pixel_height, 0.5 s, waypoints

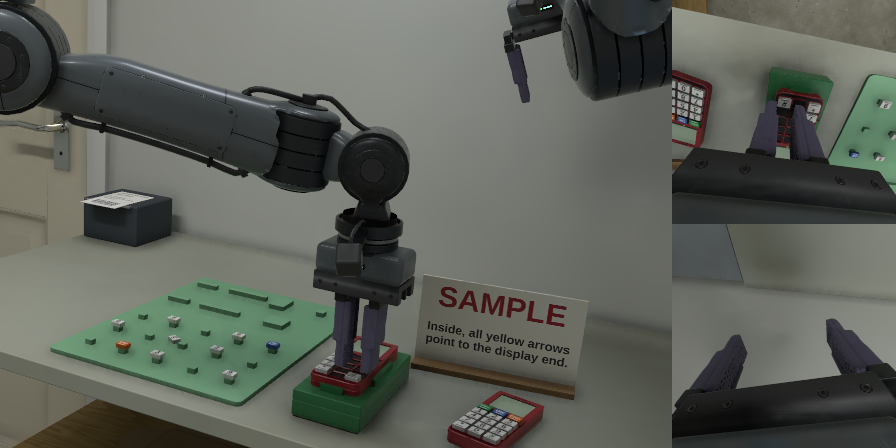R 309 42 1063, 39 91 15, -90 34 28, 94. L 50 335 783, 0 100 0, -91 0 42, 19. Base. Camera 406, 2 24 97, 100 -8 0

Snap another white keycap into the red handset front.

R563081364 L244338060500499500505 B500500500
